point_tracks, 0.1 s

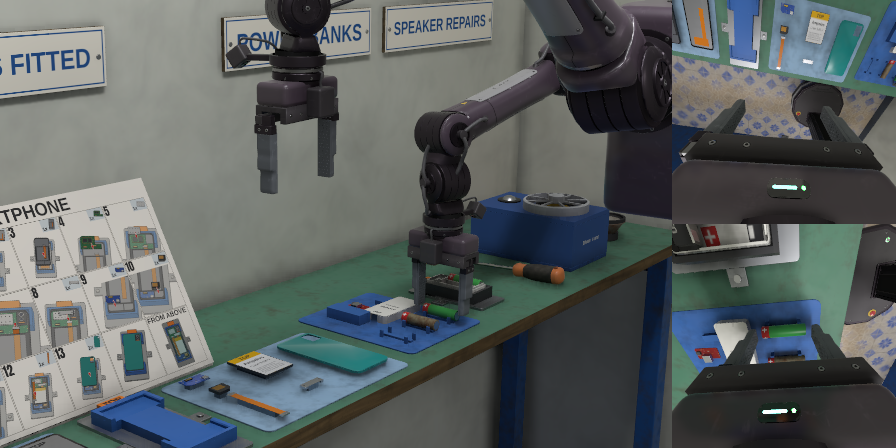R 176 130 1838, 0 97 25, 77 16 -62, 78. L -47 -61 1387, 0 97 25, 56 -20 80, 110. Base. Camera 614, 1 -97 -25
0: (442.4, 231.7, 1.809)
1: (416.4, 295.4, 1.869)
2: (465.1, 307.5, 1.808)
10: (296.9, 78.5, 1.357)
11: (326.8, 165.7, 1.439)
12: (265.6, 183.2, 1.334)
base: (0.000, 0.000, 0.000)

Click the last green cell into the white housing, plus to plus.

0: (442.4, 231.6, 1.809)
1: (422.4, 296.8, 1.861)
2: (458.6, 305.8, 1.816)
10: (297.0, 78.5, 1.357)
11: (326.7, 165.8, 1.439)
12: (265.6, 183.2, 1.335)
